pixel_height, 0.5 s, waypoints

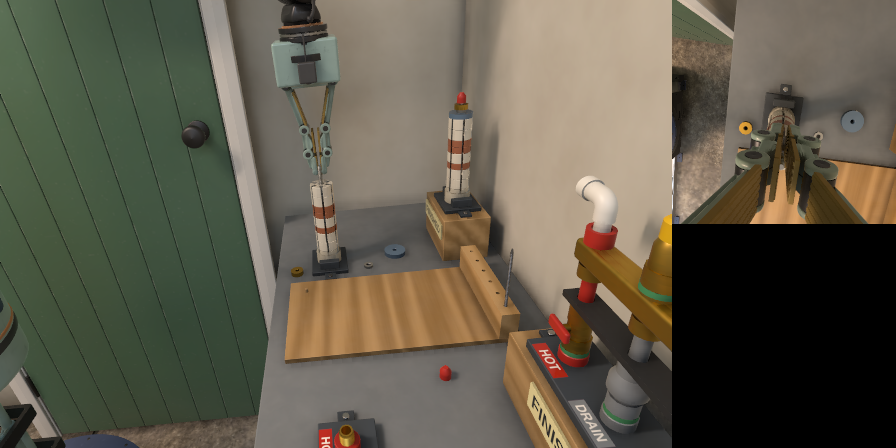R -62 299 857, 1 100 -1, 100 -1 5, 3. Base. Camera 534, -4 46 89, 100 9 0

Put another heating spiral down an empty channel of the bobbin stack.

R319168222500500500510 B500500500
